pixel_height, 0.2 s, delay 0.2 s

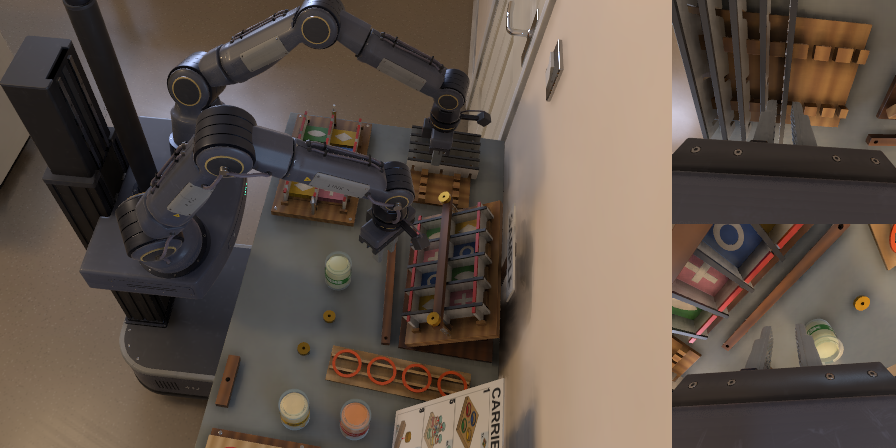R 114 1114 672, 0 100 0, -72 0 -69, 26. L 260 1178 978, 0 100 0, -18 0 -98, 16. Base. Camera 1245, 1 83 55, 100 -1 0

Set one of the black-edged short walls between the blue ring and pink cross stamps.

R383250131 L433164039500500500500 B500500500
